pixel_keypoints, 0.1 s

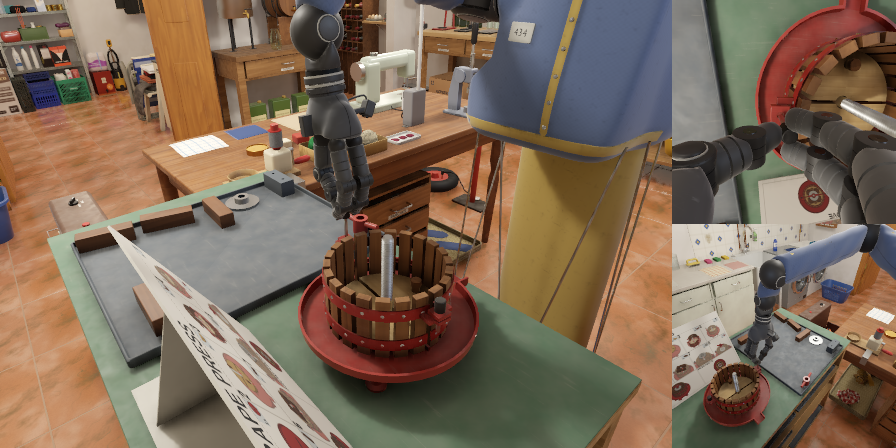R 11 -33 725, 15 92 36, 50 25 -83, 0, tips 0 -13 176, 15 10 177, -15 8 177. Base. Camera 520, -4 -87 -49

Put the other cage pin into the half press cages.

R495363503t500505498i500497499m500496498 B500500500
